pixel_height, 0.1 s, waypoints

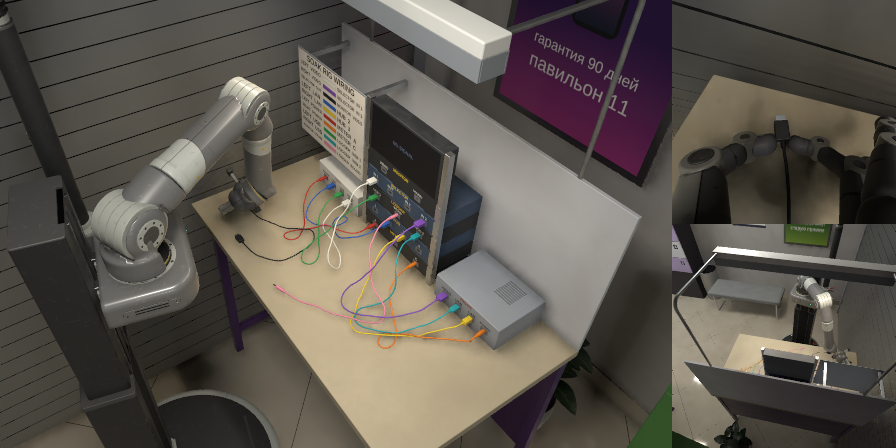R -337 1326 1522, -39 70 60, 75 -14 65, 13, tips 0 -20 157, 30 118 163, 0 16 160, -30 116 164. Camera 1338, 0 69 73, 100 0 0

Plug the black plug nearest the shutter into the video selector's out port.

R235195034500500501487t500504498i500489507m500492495r500494505
